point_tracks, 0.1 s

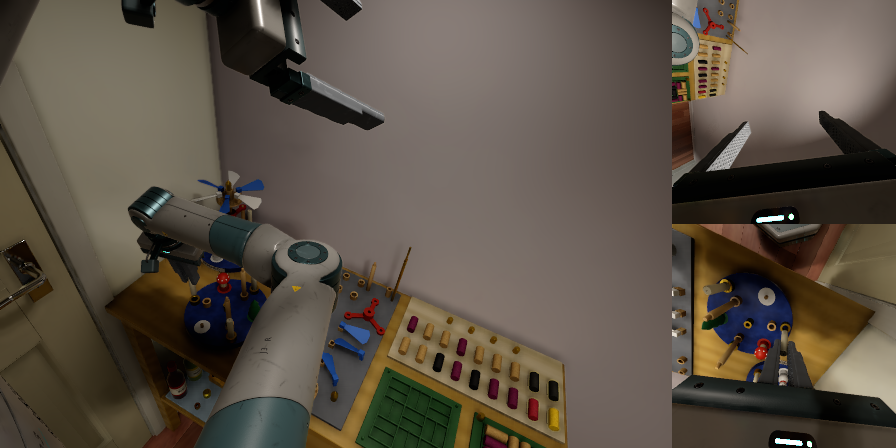R -356 130 870, -7 60 79, -97 -22 7, 13. L 24 -179 392, 63 4 78, -16 -97 18, 128. Base. Camera 1610, 12 -77 -63
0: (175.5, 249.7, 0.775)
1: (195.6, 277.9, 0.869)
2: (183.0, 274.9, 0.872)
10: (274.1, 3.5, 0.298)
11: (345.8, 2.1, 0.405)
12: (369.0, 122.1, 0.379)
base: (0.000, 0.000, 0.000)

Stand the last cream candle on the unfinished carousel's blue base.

0: (176.3, 253.5, 0.782)
1: (193.7, 280.4, 0.877)
2: (186.0, 278.5, 0.878)
10: (273.6, 3.1, 0.298)
11: (345.5, 1.8, 0.405)
12: (368.6, 121.8, 0.378)
